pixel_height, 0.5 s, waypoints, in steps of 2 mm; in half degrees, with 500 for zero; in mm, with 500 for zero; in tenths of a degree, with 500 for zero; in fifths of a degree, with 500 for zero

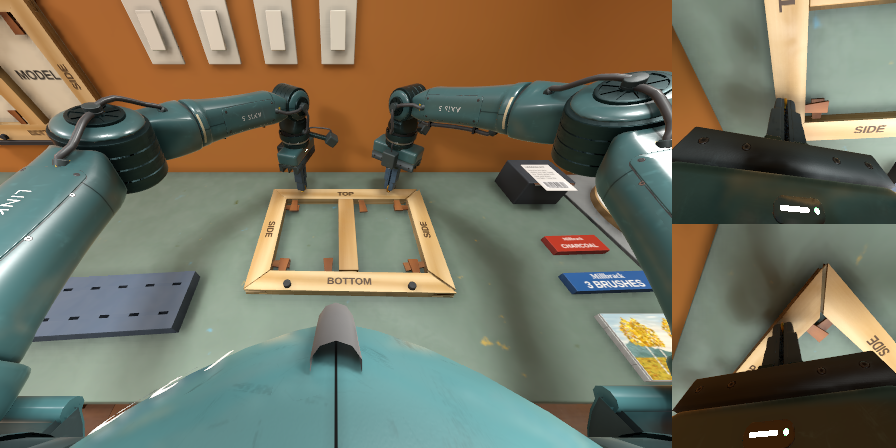R 147 375 496, 0 100 1, 78 1 -63, 3. L -93 375 496, 0 100 0, -30 0 -96, 3. Base. Head 0 47. Camera 1219, 0 73 68, 100 0 0

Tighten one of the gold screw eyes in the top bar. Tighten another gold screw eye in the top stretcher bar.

R389185420500627500497 L301184420500628499497 B500500500
